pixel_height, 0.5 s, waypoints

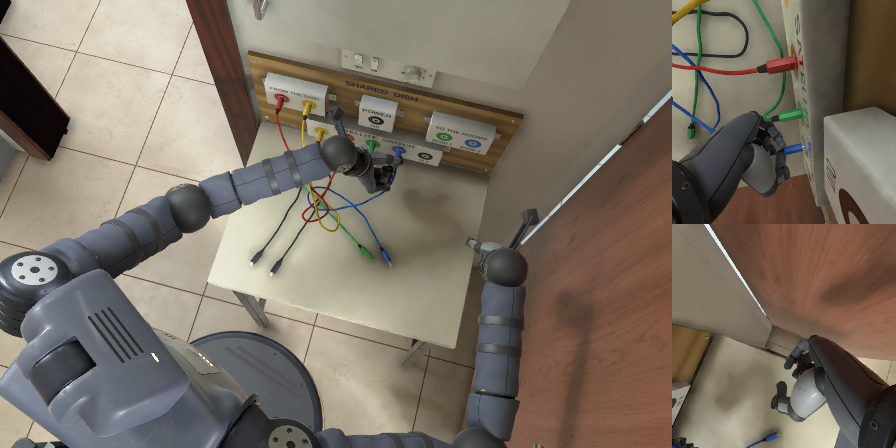R 293 1233 359, -43 72 54, 77 61 -19, 11, tips 18 29 106, 18 65 108, 6 44 74, -10 41 66, -22 40 59. L 144 1279 563, 91 34 22, 33 -94 7, 0, tips 13 -38 104, 19 -58 108, 6 -44 74, -10 -40 66, -21 -39 59. Base. Camera 1368, 0 95 31, 100 0 0

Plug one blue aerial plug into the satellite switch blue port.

R477246136500502501501t501499500i500500500m500500500r500500500l501500500 L401155088500500500501t505499501i501506498m500500495r500500496l500500497 B500500500
